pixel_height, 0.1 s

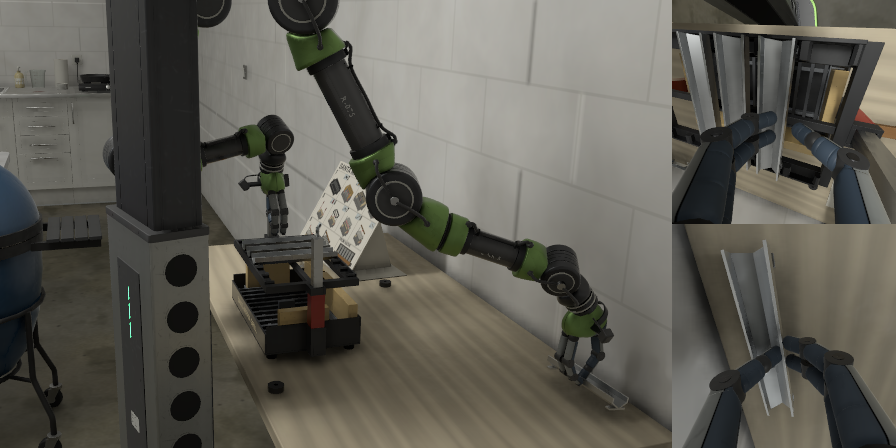R 494 675 1374, 0 100 -1, -95 0 -33, 0, tips 0 -9 146, 12 7 147, -12 8 147. L -136 513 1813, 12 96 -25, -31 28 91, 16, tips 0 17 145, 12 -16 146, -12 -16 147. Base. Camera 728, 1 26 96, 100 -2 0

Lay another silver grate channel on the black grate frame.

R570341116502487501500t500510496i500491497m500493497 L284220233501494493534t500519500i500481500m500481500 B500500500
